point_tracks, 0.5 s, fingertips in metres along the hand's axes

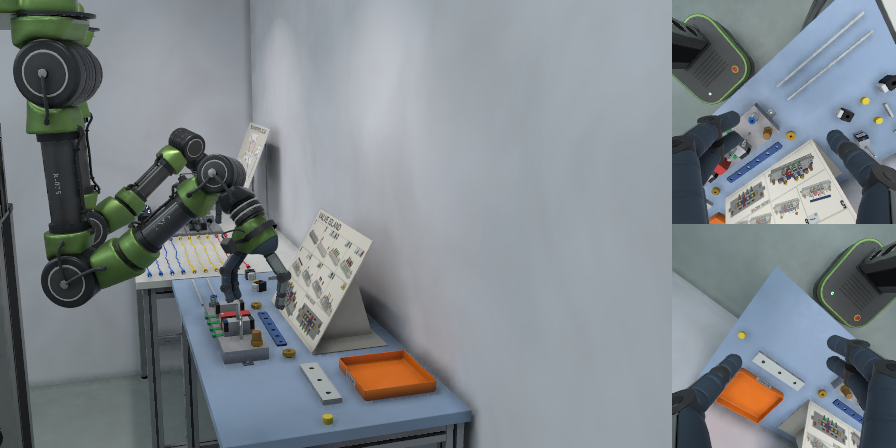R -148 136 1340, 0 98 21, -88 -10 46, 85, tips 0 -52 145, 12 51 146, -12 51 146. L -360 -6 2014, 0 98 21, 47 -18 86, 87, tips 0 53 146, 12 -51 147, -12 -51 147. Base. Camera 1453, 0 -98 -21
0: (253.9, 233.2, 1.315)
1: (279.2, 300.5, 1.316)
2: (232.0, 292.1, 1.365)
3 thumb: (0.000, -0.052, 0.145)
4 index: (0.012, 0.051, 0.146)
5 middle: (-0.012, 0.051, 0.146)
10: (204.2, 178.4, 1.989)
11: (217.5, 217.6, 2.061)
12: (193.6, 224.6, 1.968)
13 thumb: (0.000, 0.053, 0.146)
14 index: (0.012, -0.051, 0.147)
15 middle: (-0.012, -0.051, 0.147)
base: (0.000, 0.000, 0.000)

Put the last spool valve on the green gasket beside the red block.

0: (253.9, 233.4, 1.316)
1: (279.4, 300.7, 1.316)
2: (232.0, 292.4, 1.365)
4 index: (0.012, 0.052, 0.146)
5 middle: (-0.012, 0.052, 0.146)
10: (204.2, 179.5, 1.988)
11: (217.5, 213.7, 2.078)
12: (210.3, 226.7, 1.978)
14 index: (0.012, -0.052, 0.146)
15 middle: (-0.012, -0.052, 0.147)
